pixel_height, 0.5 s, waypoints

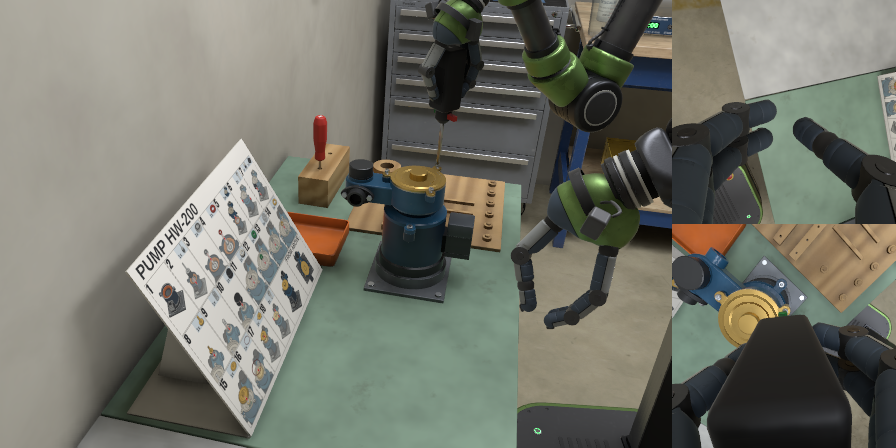R 196 390 1094, -6 99 8, 83 0 55, 36, tips 0 -26 144, 12 27 146, -12 27 146. L 234 447 569, -36 91 -23, -83 -20 51, 13, tips 0 15 145, 12 -14 147, -12 -15 147. Base. Camera 740, 1 52 85, 100 -2 0

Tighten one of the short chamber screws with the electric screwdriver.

R445090346500499499485t500522492i500482495m500481495 L543305293501501498499t500499499i500500500m500500500 B500500500
